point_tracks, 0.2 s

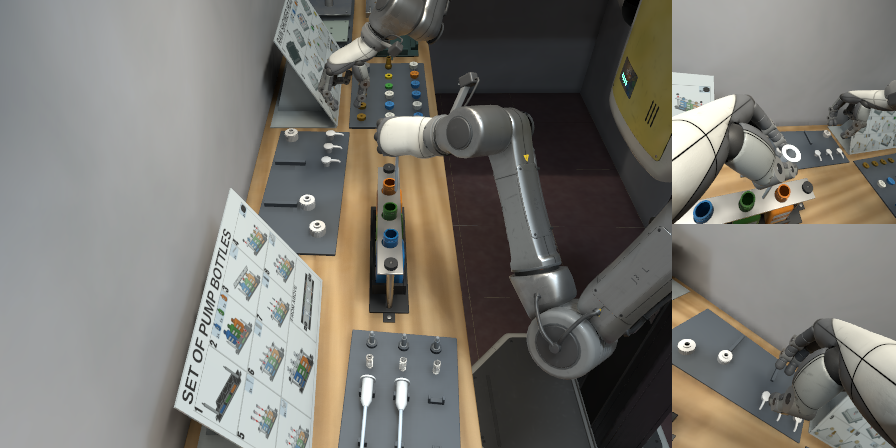R 22 -272 1239, 4 71 70, -100 0 6, 33, tips 15 26 134, 26 75 135, 7 75 135, -11 44 71. L 115 -165 1036, 7 -4 100, 100 1 -7, 6, tips 16 -34 134, 17 -65 136, 7 -48 70, -11 -46 62. Base. Camera 1760, -4 -71 -70
0: (343.3, 51.6, 1.155)
1: (356.6, 101.3, 1.238)
2: (333.0, 101.6, 1.241)
3: (0.015, 0.026, 0.134)
4: (0.026, 0.075, 0.135)
5: (0.007, 0.075, 0.135)
6: (-0.011, 0.044, 0.071)
10: (399.7, 126.7, 0.917)
11: (403.5, 134.9, 1.035)
12: (389.6, 134.9, 1.037)
13: (0.016, -0.034, 0.134)
14: (0.017, -0.065, 0.136)
15: (0.007, -0.048, 0.070)
16: (-0.011, -0.046, 0.062)
base: (0.000, 0.000, 0.000)

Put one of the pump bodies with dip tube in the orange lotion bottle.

0: (343.3, 51.7, 1.155)
1: (356.7, 101.4, 1.238)
2: (332.8, 101.7, 1.241)
3: (0.015, 0.025, 0.134)
6: (-0.011, 0.043, 0.070)
10: (396.3, 128.9, 0.942)
11: (398.5, 129.0, 1.060)
12: (388.0, 129.0, 1.061)
13: (0.017, -0.041, 0.133)
14: (0.018, -0.058, 0.134)
16: (-0.011, -0.046, 0.063)
